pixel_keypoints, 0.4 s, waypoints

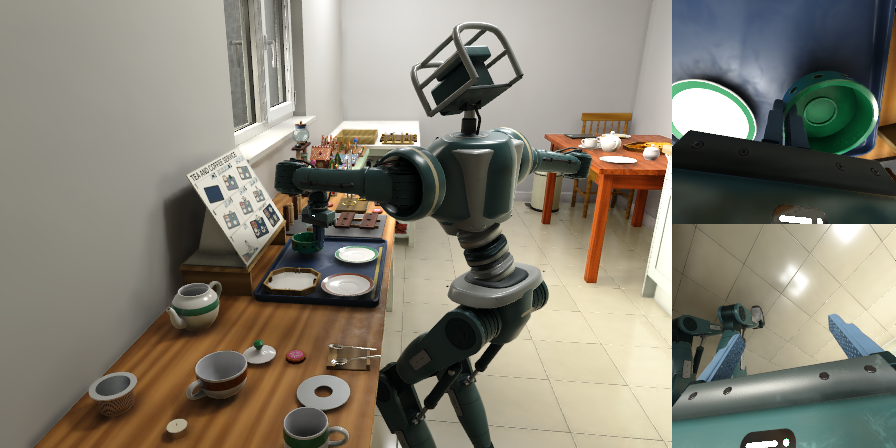R 523 -65 1817, 2 95 32, 74 -23 63, 110. L -57 67 1688, 1 95 33, -79 -19 59, 5. Base. Camera 1411, -2 -95 -33

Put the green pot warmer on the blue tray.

R643424500 L481484500480533499484534503 B501500500
